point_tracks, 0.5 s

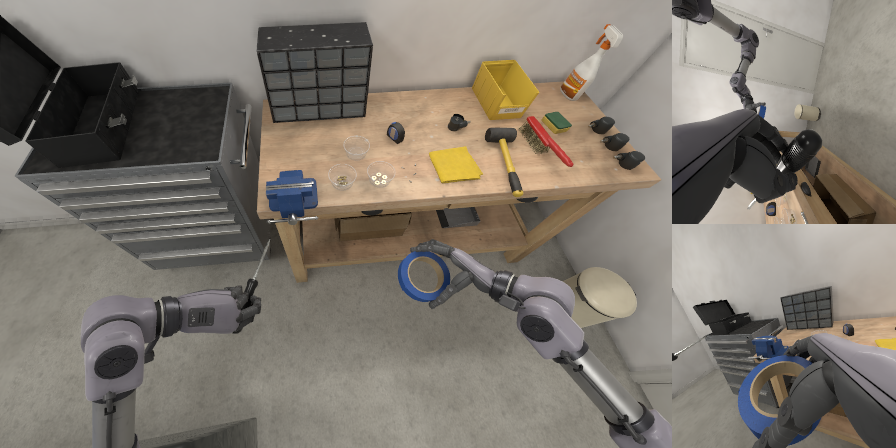R 199 117 634, -77 39 52, -20 -90 38, 96, tips 16 -15 122, 26 109 121, 5 109 122, -17 115 116, -42 110 98. L -195 165 597, 23 -11 97, -96 -19 20, 20, tips 15 -31 124, 22 -65 126, 5 -65 125, -12 -43 56, -28 -40 51. Base. Head -8 59. Camera 1701, 0 -51 -86
0: (478.6, 258.1, 0.572)
1: (432.2, 301.3, 0.612)
2: (415.8, 251.0, 0.656)
3: (0.016, -0.015, 0.122)
4: (0.026, 0.109, 0.121)
5: (0.005, 0.109, 0.122)
6: (-0.017, 0.115, 0.116)
7: (-0.042, 0.110, 0.098)
10: (204.7, 328.0, 0.481)
11: (234.6, 298.9, 0.601)
12: (251.4, 303.5, 0.593)
13: (0.015, -0.031, 0.124)
14: (0.022, -0.065, 0.126)
15: (0.005, -0.065, 0.125)
16: (-0.012, -0.043, 0.056)
17: (-0.028, -0.040, 0.051)
base: (0.000, 0.000, 0.000)
head: (-0.135, 1.035)

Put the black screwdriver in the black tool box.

0: (478.5, 258.0, 0.572)
1: (431.9, 300.7, 0.612)
2: (415.8, 251.4, 0.656)
3: (0.017, -0.001, 0.126)
4: (0.025, 0.101, 0.124)
5: (0.005, 0.100, 0.124)
6: (-0.018, 0.115, 0.116)
10: (204.5, 328.1, 0.481)
11: (237.5, 299.7, 0.599)
12: (248.1, 302.6, 0.594)
13: (0.017, -0.046, 0.119)
14: (0.021, -0.057, 0.123)
15: (0.005, -0.057, 0.122)
17: (-0.027, -0.040, 0.051)
base: (0.009, -0.014, -0.049)
